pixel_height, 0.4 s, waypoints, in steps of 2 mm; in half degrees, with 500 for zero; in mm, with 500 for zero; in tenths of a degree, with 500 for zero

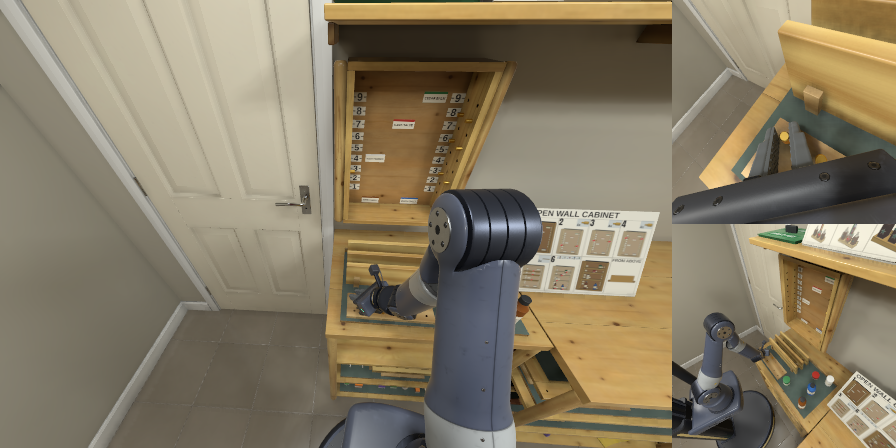R 66 667 414, -47 71 52, 74 -1 67, 15. Base. Camera 1563, 0 65 76, 100 0 0

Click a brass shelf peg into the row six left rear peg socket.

R354294447501500500485 B500500500
